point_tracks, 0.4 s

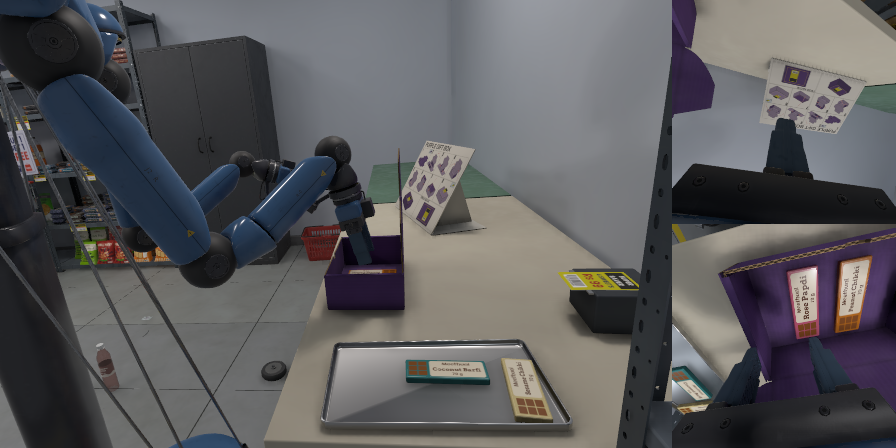R 64 62 845, 32 91 25, 16 -31 94, 58. L -61 -123 1174, 92 21 32, -26 -25 93, 0. Base. Camera 1222, -9 -95 -28
0: (347.6, 200.5, 0.815)
1: (362.8, 258.6, 0.808)
2: (366.0, 244.9, 0.882)
10: (276.7, 172.5, 1.136)
11: (314.4, 181.9, 1.183)
12: (315.8, 182.9, 1.165)
base: (0.000, 0.000, 0.000)

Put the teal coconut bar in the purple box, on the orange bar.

0: (333.9, 212.5, 0.721)
1: (354.6, 277.2, 0.716)
2: (358.7, 259.1, 0.789)
10: (276.6, 172.4, 1.135)
11: (314.3, 181.9, 1.183)
12: (315.7, 182.9, 1.164)
